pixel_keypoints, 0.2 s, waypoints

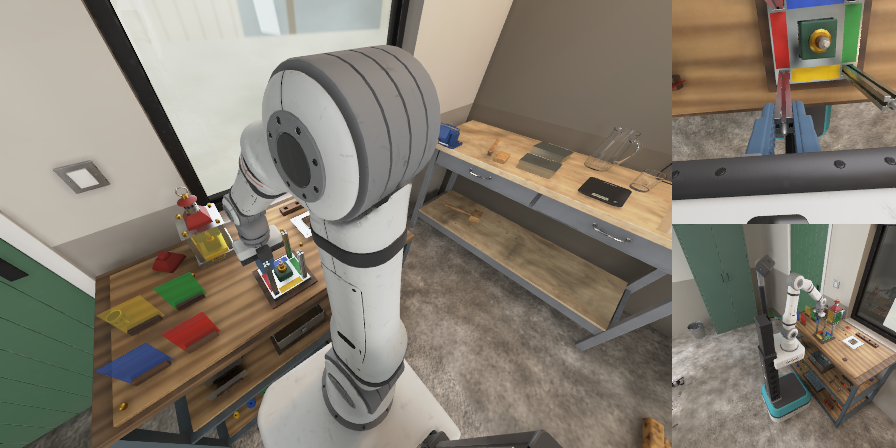R -194 120 628, -1 71 70, 81 -41 43, 15. Base. Camera 707, 0 -72 -70

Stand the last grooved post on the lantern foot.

R420521504428566509434561498 B500500500
